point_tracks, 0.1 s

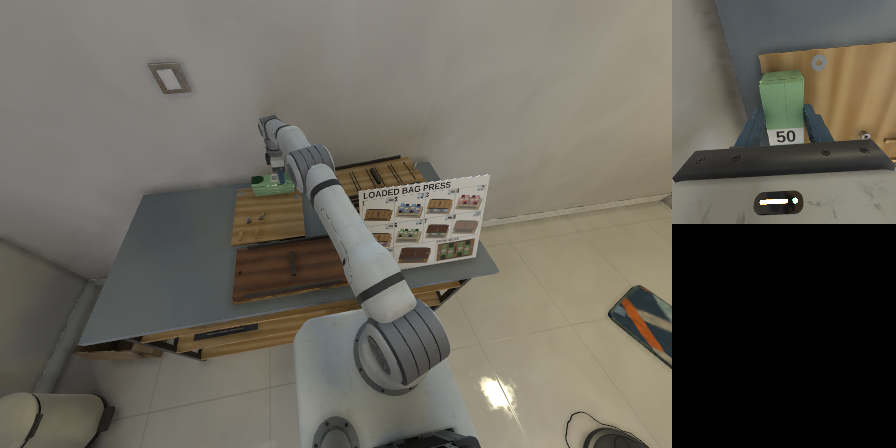R -229 -202 990, -1 59 80, 17 79 -59, 49. Base. Head -10 53. Camera 755, 0 -60 -80
0: (275.5, 151.6, 0.894)
1: (280.9, 170.0, 1.011)
2: (281.4, 181.0, 0.970)
base: (0.000, 0.000, 0.000)
head: (-0.178, 0.929)

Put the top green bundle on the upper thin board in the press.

0: (274.4, 146.2, 0.875)
1: (280.1, 165.7, 0.992)
2: (280.6, 176.5, 0.952)
